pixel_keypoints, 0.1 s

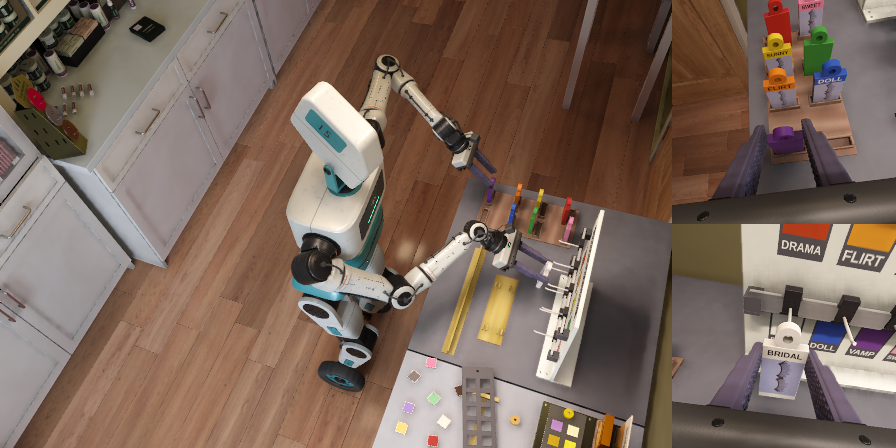R 649 145 1927, 87 48 14, -37 80 -47, 51. L 529 -163 2132, 69 56 46, -36 82 -45, 44. Base. Camera 1897, -13 -54 -83

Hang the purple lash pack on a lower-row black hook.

R679543499713558498708582500 L633400505 B500500500
